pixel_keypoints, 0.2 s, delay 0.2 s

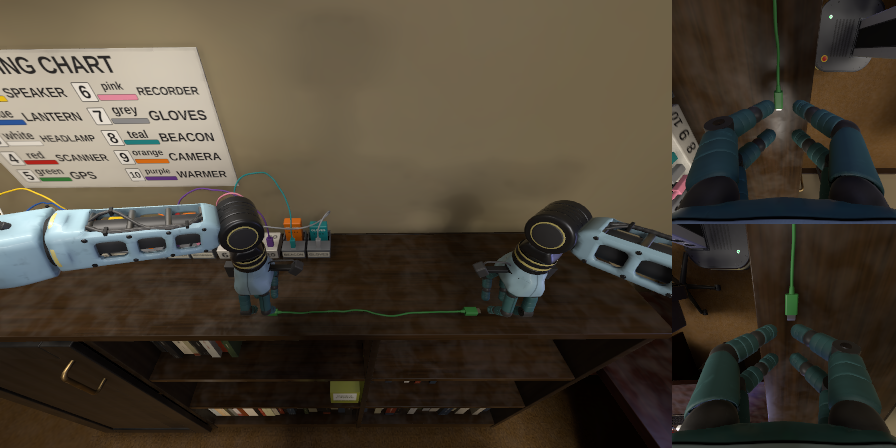R 341 164 565, 0 73 69, -1 -69 73, 13, tips 19 -14 131, 19 15 131, -19 14 131, -19 -15 131. L -151 162 565, -1 73 68, -1 68 -73, 18, tips 19 17 131, 19 -18 131, -19 -17 131, -19 17 131. Base. Head 0 43. Camera 572, -1 -73 -68

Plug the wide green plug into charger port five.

R680559498657622502652604494i500500500m500500499r500500500 L409560506420627501424599509t500500500i500500500 B500502501 E501500
